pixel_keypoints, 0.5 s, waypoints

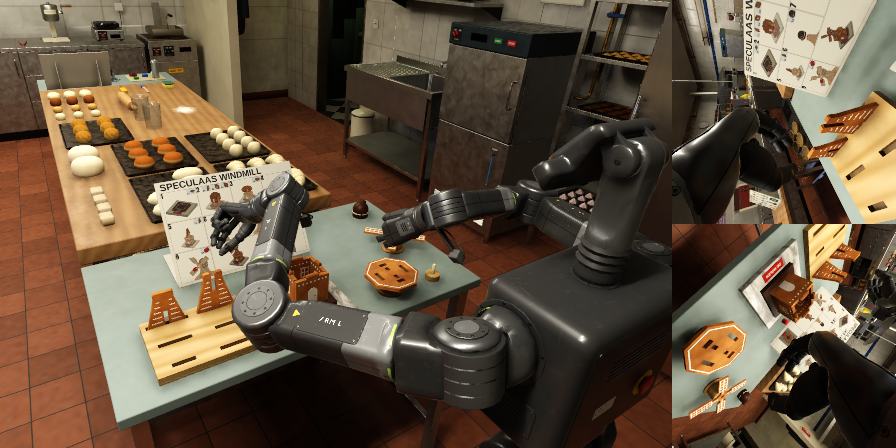R 159 23 1151, 10 -1 99, -91 40 10, 38, tips 15 20 124, 24 73 125, 7 73 125, -10 40 66, -21 39 60. L -268 52 1079, -61 79 3, 53 43 -73, 23, tips 15 -28 124, 23 -66 126, 7 -66 126, -10 -40 66, -21 -39 59. Base. Camera 812, 4 -88 -48

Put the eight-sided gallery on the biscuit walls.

R573591526571553518560576523t500500501i500500500m500500500r500500500l500500500 L416471500388539498381524502t500501500i500500500m500500500r500500500l500500500 B500500500
